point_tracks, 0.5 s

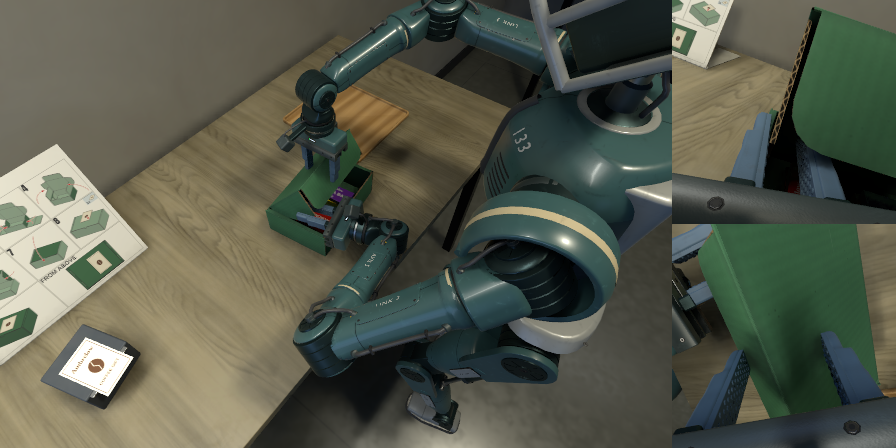R -33 -123 929, 2 59 81, -82 -46 35, 59. L -69 -28 933, -90 -27 34, 41 -78 48, 22. Base. Camera 863, -2 -58 -81
0: (317.8, 127.2, 0.832)
1: (334.9, 175.8, 0.915)
2: (306.5, 161.3, 0.943)
10: (353.2, 224.9, 0.893)
11: (308.6, 203.6, 0.943)
12: (300.3, 217.8, 0.923)
base: (0.000, 0.000, 0.000)

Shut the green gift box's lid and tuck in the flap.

0: (317.8, 127.3, 0.834)
1: (334.3, 175.5, 0.919)
2: (306.7, 161.1, 0.946)
10: (377.1, 241.5, 0.855)
11: (329.3, 218.5, 0.905)
12: (321.2, 233.6, 0.885)
